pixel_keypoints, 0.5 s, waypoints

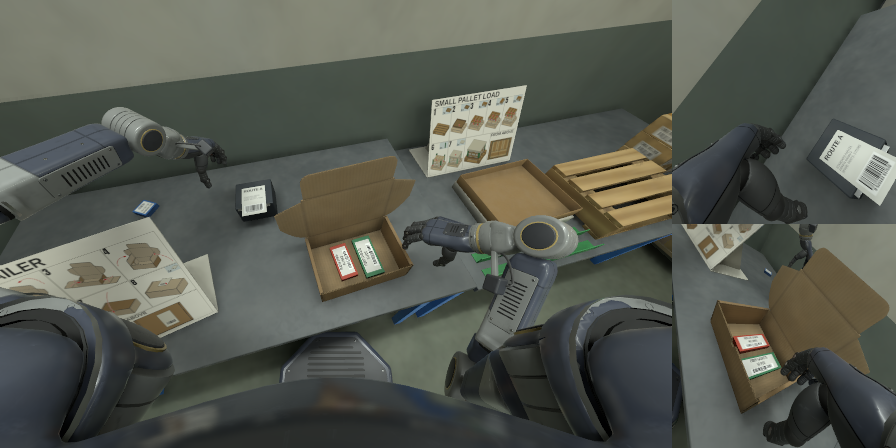R 213 72 554, -9 48 87, -82 -54 21, 66, tips 15 6 124, 22 87 125, 4 87 125, -13 88 122, -27 90 109. L -348 -151 645, -7 53 85, -15 83 -53, 78, tips 15 -1 125, 21 -93 125, 4 -93 125, -13 -93 122, -27 -92 108. Base. Head 0 57. Camera 647, 0 -54 -84

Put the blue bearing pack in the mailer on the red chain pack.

R609509497598556499570529496t500500500i500500500m500501500r500500500l500500500 L359368499371438503385406496t500500500i500500500m500500500r500500500l499497499 B487582482
